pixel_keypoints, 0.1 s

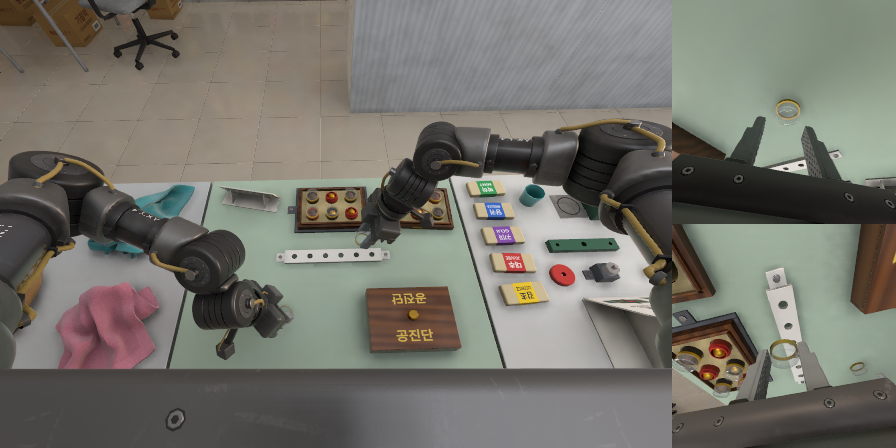R 69 30 732, -34 50 79, 2 85 -53, 34. L -123 188 675, 24 29 93, -71 -60 37, 46. Base. Head 0 58. Camera 722, 0 -53 -85

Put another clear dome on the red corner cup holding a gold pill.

R545445547522476538523499545 L417622501434610501453642501
